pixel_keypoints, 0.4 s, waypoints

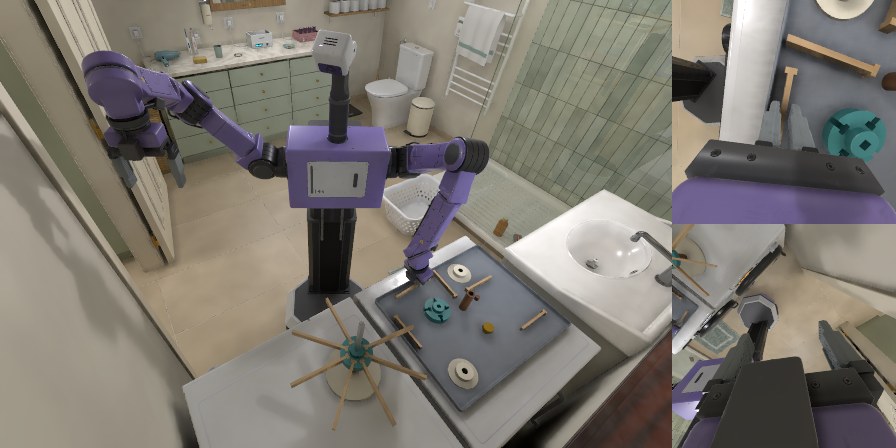R -387 -95 703, -4 71 70, -100 0 -6, 94. L 306 210 1205, 22 56 80, 57 59 -57, 15. Base. Camera 1022, 4 -71 -70

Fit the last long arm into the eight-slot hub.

R298357500 L580565510584592509577582509 B500500500
